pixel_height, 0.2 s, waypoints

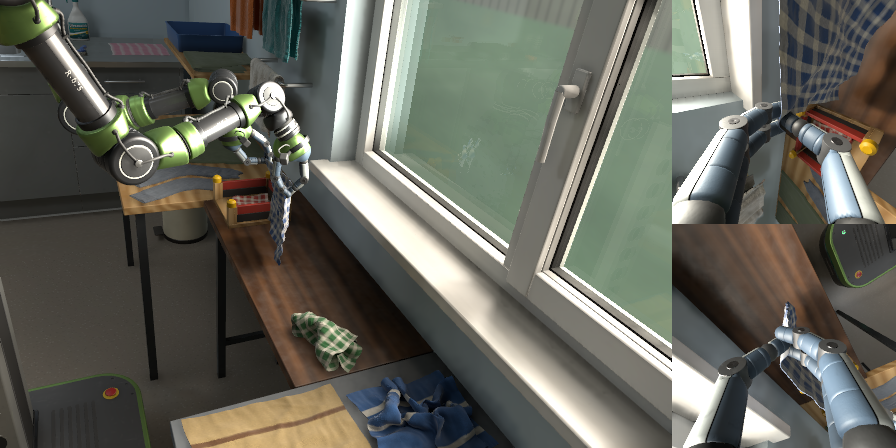R -60 575 1199, -1 100 0, -100 -1 9, 0, tips 0 -2 144, 12 -1 144, -12 8 147. L -140 565 1369, 67 67 31, -61 74 -28, 0, tips 0 4 144, 12 -3 146, -12 -4 146. Base. Camera 822, 5 48 88, 99 -10 0

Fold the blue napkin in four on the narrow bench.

R293191247500500500501t500528480i500480488m500473485 L269158257501500500501t500471480i500524485m500525486 B491505500
